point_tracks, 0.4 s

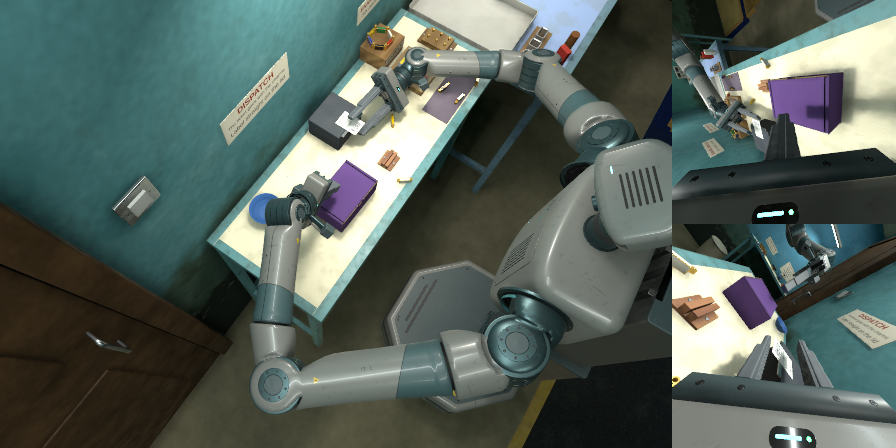R 62 -285 1326, -67 72 -17, -49 -60 -63, 48. L -5 -96 1211, 39 -30 87, -42 79 46, 0. Base. Camera 2083, 2 -35 -94
0: (384.7, 94.0, 1.345)
1: (362.5, 131.3, 1.347)
2: (351.3, 113.5, 1.304)
10: (312.8, 197.3, 1.106)
11: (331.3, 188.9, 1.215)
12: (334.5, 182.6, 1.206)
base: (0.000, 0.000, 0.000)

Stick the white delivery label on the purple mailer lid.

0: (384.5, 93.6, 1.345)
1: (358.6, 124.9, 1.332)
2: (355.3, 119.7, 1.319)
